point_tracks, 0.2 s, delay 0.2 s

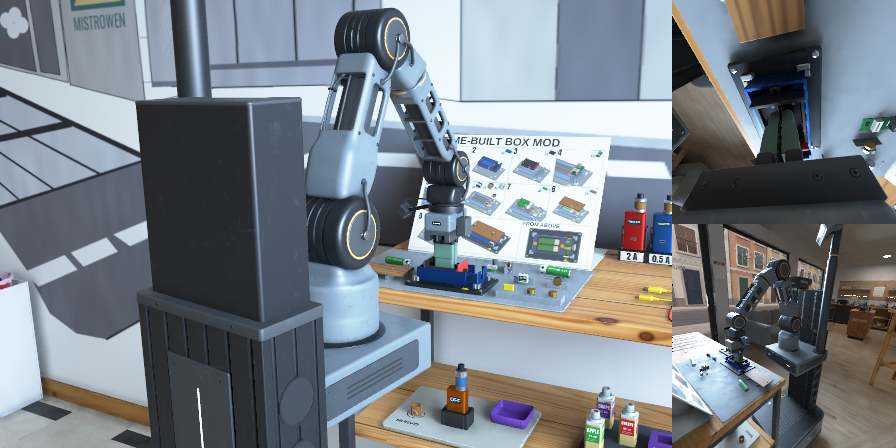R 220 75 1413, 3 98 20, 51 -19 84, 2. Base. Camera 1281, -3 -98 -21
0: (445.1, 201.2, 1.389)
1: (442.7, 261.6, 1.404)
2: (446.8, 259.1, 1.422)
base: (0.000, 0.000, 0.000)

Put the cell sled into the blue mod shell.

0: (445.1, 206.3, 1.389)
1: (443.0, 266.4, 1.406)
2: (446.7, 264.0, 1.422)
